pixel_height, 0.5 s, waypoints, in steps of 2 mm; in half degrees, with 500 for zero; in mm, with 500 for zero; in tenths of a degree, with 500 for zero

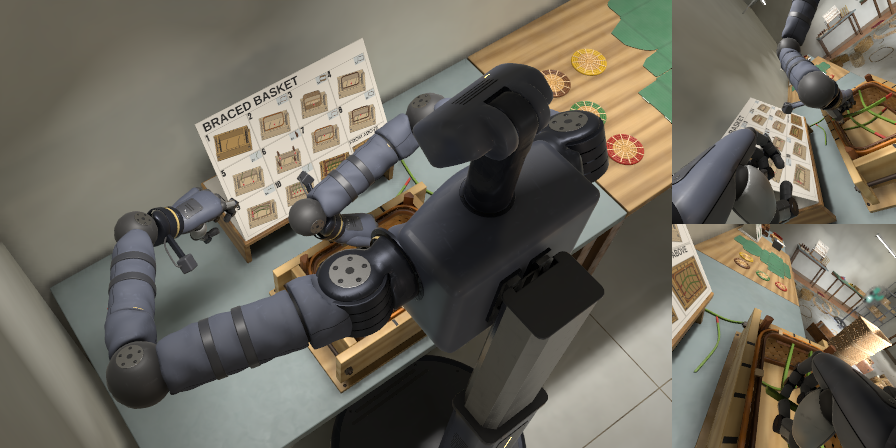R 47 1490 854, 3 100 7, 97 -5 25, 0, tips 17 38 106, 19 52 108, 7 45 63, -10 43 56, -20 38 54. L -223 1328 796, 21 95 22, -66 31 -68, 7, tips 17 -31 107, 18 -64 108, 6 -43 74, -10 -40 66, -22 -39 60. Base. Camera 2410, 0 86 52, 100 0 0

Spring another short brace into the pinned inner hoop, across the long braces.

R357242457500499501500t503516490i503484489m500500500r500500500l501500500 L221226540500500500501t500501500i500500500m500500500r500500500l500500500 B500500500
